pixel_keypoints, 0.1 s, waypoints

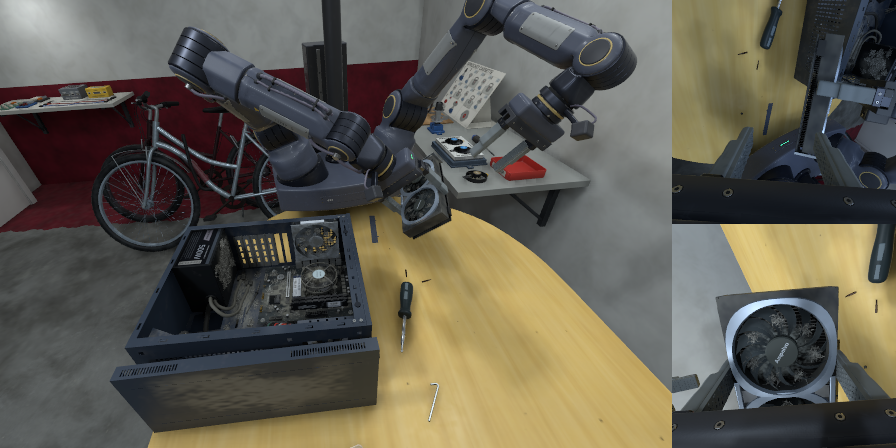R 186 -52 691, 74 49 46, -67 44 60, 95. L 315 -136 654, -53 56 64, -85 -36 -39, 62. Base. Camera 633, -5 -81 -58

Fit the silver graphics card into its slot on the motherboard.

R541413487601437488562475483 L681345479610388474635421481 B500500500
